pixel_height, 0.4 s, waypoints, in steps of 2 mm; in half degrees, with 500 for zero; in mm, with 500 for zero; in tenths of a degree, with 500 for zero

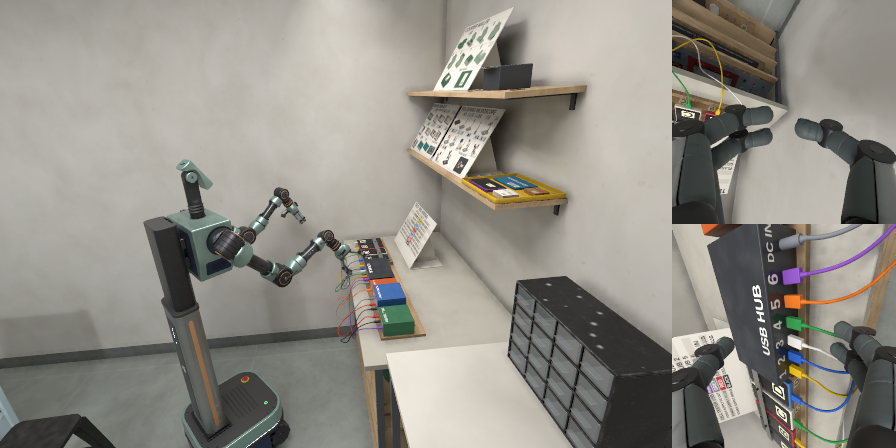R 46 874 1673, 66 75 3, -75 66 -2, 98, tips 0 -59 146, 12 56 147, -12 55 146. L -274 736 2041, 37 87 32, -54 -8 84, 19, tips 0 18 130, 12 -17 131, -12 -18 131. Base. Camera 1800, -3 35 93, 100 8 0

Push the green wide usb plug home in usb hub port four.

R357264461500499499472t500511500i500481500m500481500 L300220532500500500501t500501501i500500500m500500500 B500500500
